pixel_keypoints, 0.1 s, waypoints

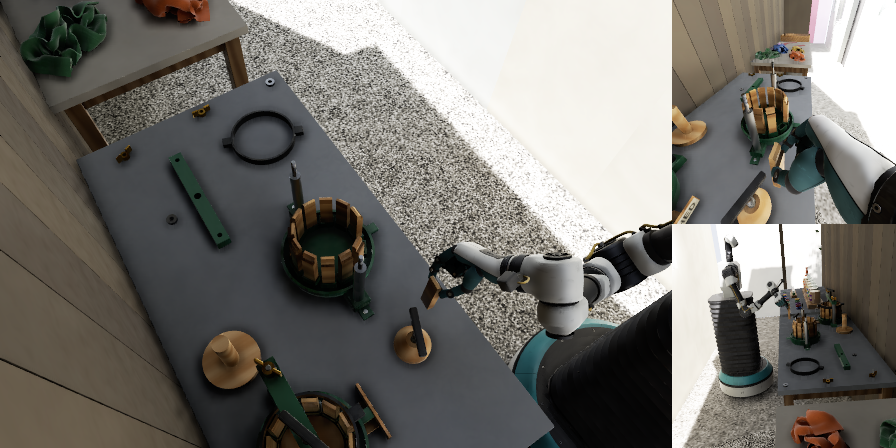R 196 113 982, -55 58 60, -42 -82 40, 13, tips 15 27 124, 16 65 125, 7 44 63, -10 42 56, -22 42 51. Base. Camera 1104, -1 -48 -87

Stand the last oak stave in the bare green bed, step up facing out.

R599472574557518577554505572t501511497i501489497m500500500r501500500l500500500 B501500500
